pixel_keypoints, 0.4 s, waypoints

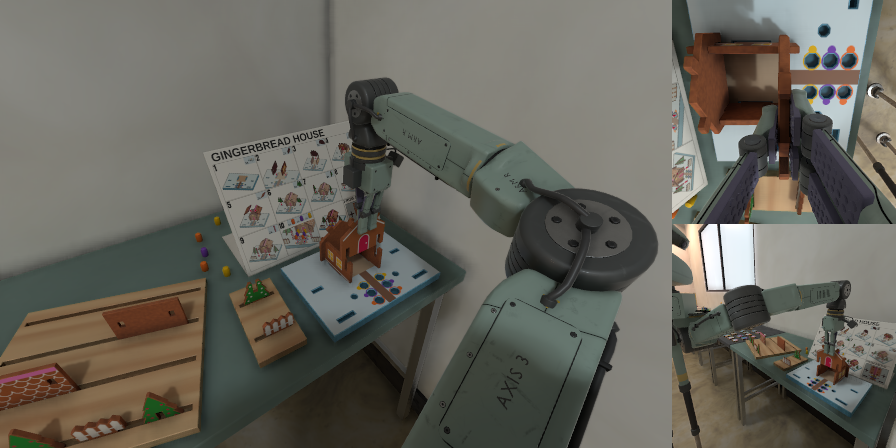R 60 -4 655, 0 82 57, 57 47 -67, 7. Base. Camera 538, 0 -82 -57

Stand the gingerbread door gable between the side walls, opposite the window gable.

R529429514524500509530507516 B500500500
